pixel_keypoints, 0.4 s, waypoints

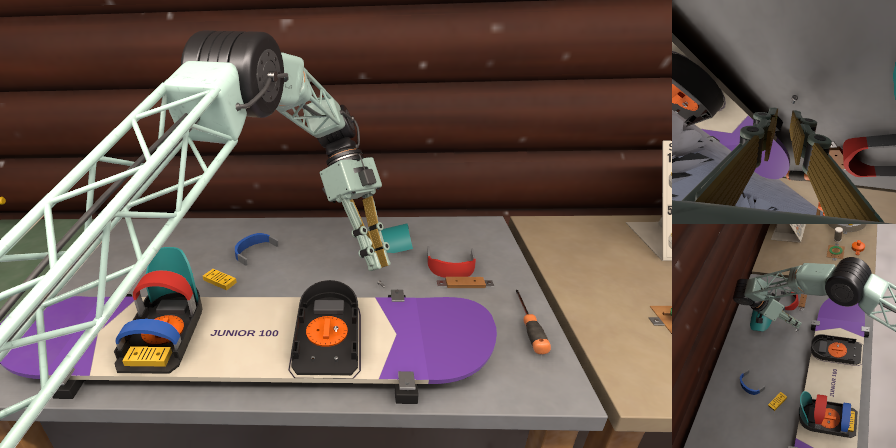R 98 83 1123, 30 95 -9, 70 -16 70, 21. Camera 717, -3 -86 -51

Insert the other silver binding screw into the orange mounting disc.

R510501540533558509545550504
